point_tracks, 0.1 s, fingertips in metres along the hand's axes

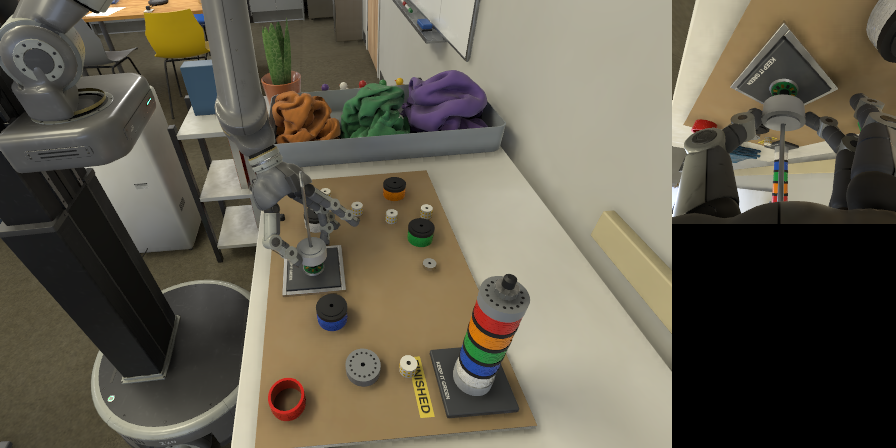R -54 43 769, 41 86 30, 69 -51 51, 53, tips 0 -40 176, 30 94 176, 0 37 178, -30 104 173. Base. Camera 626, -5 -74 -67
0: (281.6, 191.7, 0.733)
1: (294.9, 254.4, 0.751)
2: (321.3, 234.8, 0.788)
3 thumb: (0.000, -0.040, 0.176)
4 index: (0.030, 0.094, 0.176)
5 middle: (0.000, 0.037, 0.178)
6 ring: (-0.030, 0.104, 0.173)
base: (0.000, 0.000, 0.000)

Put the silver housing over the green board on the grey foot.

0: (283.6, 203.1, 0.751)
1: (299.4, 261.9, 0.773)
2: (319.8, 246.3, 0.803)
3 thumb: (0.000, -0.036, 0.175)
5 middle: (0.000, 0.031, 0.177)
